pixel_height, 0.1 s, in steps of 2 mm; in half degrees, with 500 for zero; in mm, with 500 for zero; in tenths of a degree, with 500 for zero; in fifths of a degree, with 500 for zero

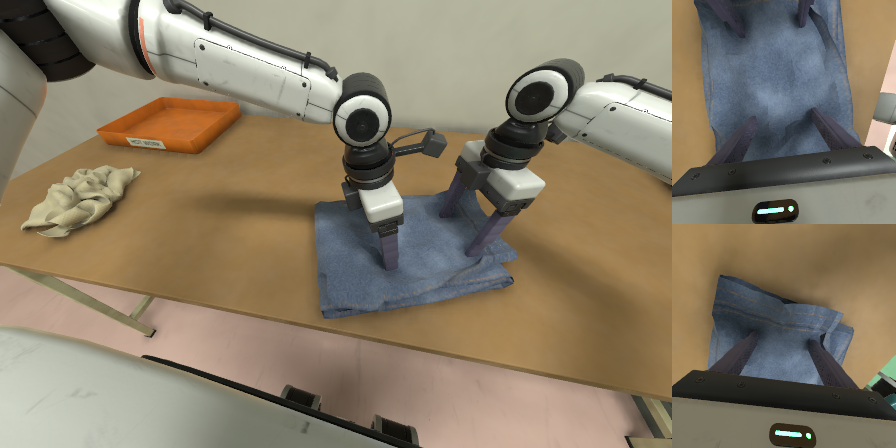R 255 354 302, 0 100 -1, 17 -1 -99, 95. L 91 352 274, 24 97 4, 17 0 -99, 100. Base. Head 15 48. Camera 1185, 0 74 67, 100 0 0

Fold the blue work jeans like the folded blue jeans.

R457229414501498501499 L380241415500499501501 B500500500 E499500
